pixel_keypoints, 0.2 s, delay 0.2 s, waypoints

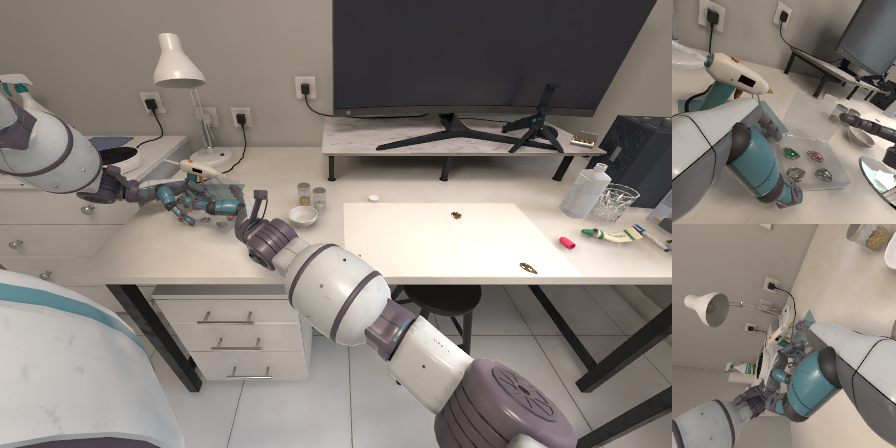R -332 -57 660, -98 -20 1, 7 -31 95, 66, tips 27 24 154, 37 178 119, 7 42 103. L -407 -42 824, 77 63 13, -34 57 -75, 57, tips 21 -6 154, 21 -111 155, 9 -56 79. Camera 488, 0 -79 -61

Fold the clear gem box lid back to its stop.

R415474510357466505378455515t500500500i501501498m500500500 L332441500359487507373470494t500486500i501514501m500500500
